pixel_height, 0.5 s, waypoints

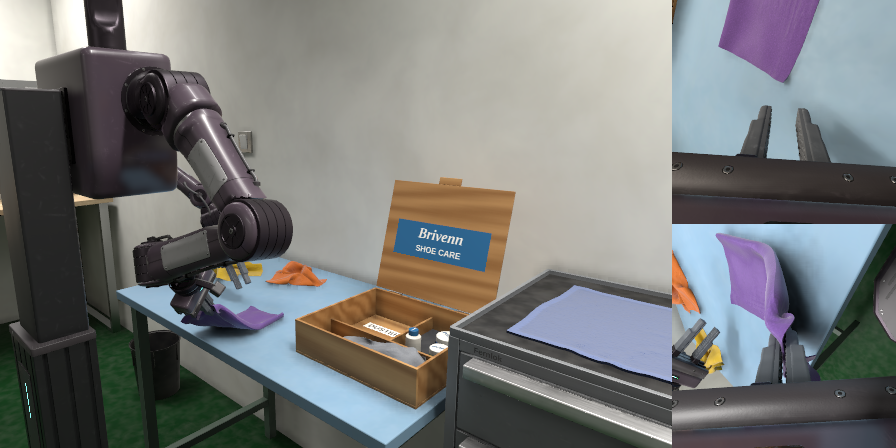R -304 437 1076, 16 74 65, -30 66 -69, 4. L -275 458 1326, 44 82 -38, -82 54 21, 24. Base. Camera 523, 0 21 98, 100 0 0

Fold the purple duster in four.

R209308085500500500496 L236272085498471523503 B500500500
